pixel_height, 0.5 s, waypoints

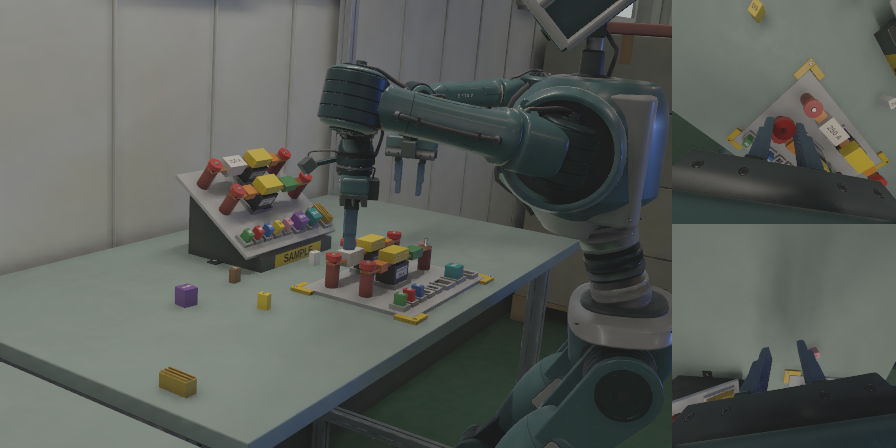R 187 353 1815, 0 100 1, 97 0 -26, 36. L 47 370 1397, 0 100 0, -2 0 100, 28. Base. Camera 480, 2 24 97, 100 -7 0

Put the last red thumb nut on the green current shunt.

R407188127 L409223110500444499472 B500500500
